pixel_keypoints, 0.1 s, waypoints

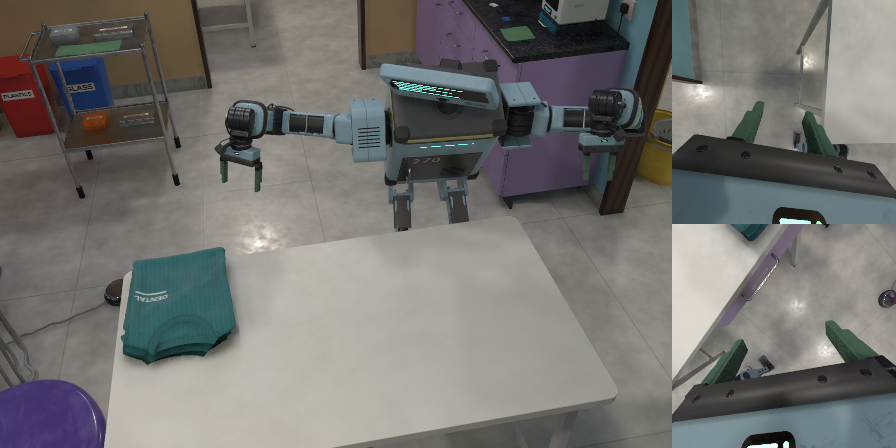R -296 -128 2030, -7 88 46, -90 -26 36, 110. L 748 -137 1862, 3 94 33, -100 2 5, 55. Base. Camera 2172, -5 -76 -65

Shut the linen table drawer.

done
